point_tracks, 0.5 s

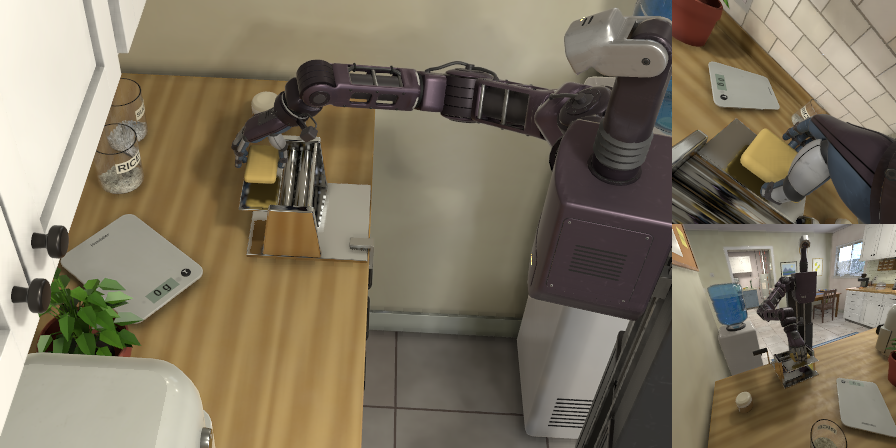R -133 -112 1718, -2 68 73, -100 -5 3, 59, tips 13 7 104, 17 83 105, 3 74 105, -10 75 102, -22 74 92. Camera 1335, 2 -68 -73
0: (258.9, 110.1, 1.630)
1: (283.5, 162.3, 1.716)
2: (239.9, 160.0, 1.719)
3: (0.013, 0.007, 0.104)
4: (0.017, 0.083, 0.105)
5: (0.003, 0.074, 0.105)
6: (-0.010, 0.075, 0.102)
7: (-0.022, 0.074, 0.092)

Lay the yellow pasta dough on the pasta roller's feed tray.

0: (259.7, 121.3, 1.648)
1: (279.9, 172.2, 1.734)
2: (244.9, 170.3, 1.736)
3: (0.013, 0.010, 0.104)
5: (0.003, 0.071, 0.104)
7: (-0.023, 0.076, 0.092)
